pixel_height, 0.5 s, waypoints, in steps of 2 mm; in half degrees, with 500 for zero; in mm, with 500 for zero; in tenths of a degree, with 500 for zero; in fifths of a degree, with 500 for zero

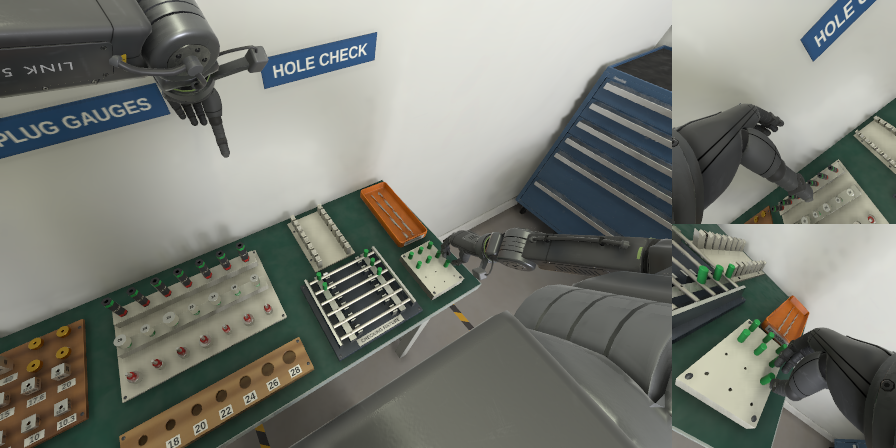R 301 665 412, -3 100 5, -49 -6 87, 15, tips 12 25 104, 20 53 105, 5 53 106, -8 34 55, -18 33 50. L -189 278 401, 0 100 0, 48 0 -88, 81, tips 13 10 103, 18 -89 104, 3 -90 105, -11 -90 102, -24 -88 86. Base. Head -29 52. Camera 1556, 0 79 62, 100 0 0

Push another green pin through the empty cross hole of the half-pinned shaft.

R448261435500500500501t501500501i500500500m500500500r500500500l500500500 L215132639 B500500500
